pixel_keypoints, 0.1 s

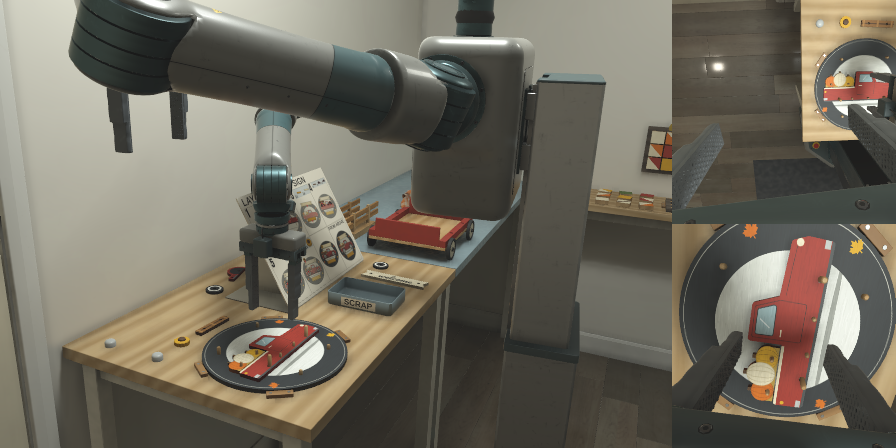R -128 171 1253, -2 96 29, 89 15 -43, 84. L -284 -134 956, -2 96 29, 35 -27 90, 128. Base. Camera 636, 2 -96 -29

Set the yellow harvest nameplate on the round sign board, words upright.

R435484481422566476451575488 L312251500 B500500500
